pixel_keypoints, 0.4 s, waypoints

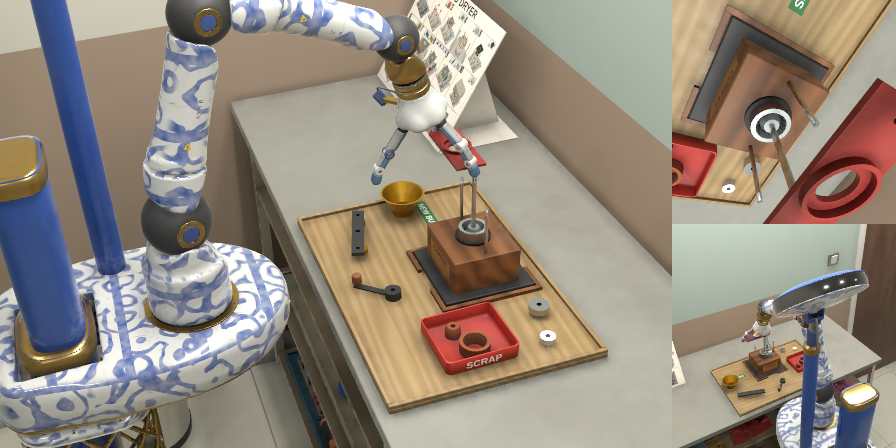R 176 -113 1693, 32 72 61, 90 -43 3, 142, tips 0 -112 126, 72 39 145, -72 38 145. Base. Camera 1115, -6 -82 -57

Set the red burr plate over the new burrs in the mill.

R597359486574472487658409487t500501500i488498504m511498503 B500500500
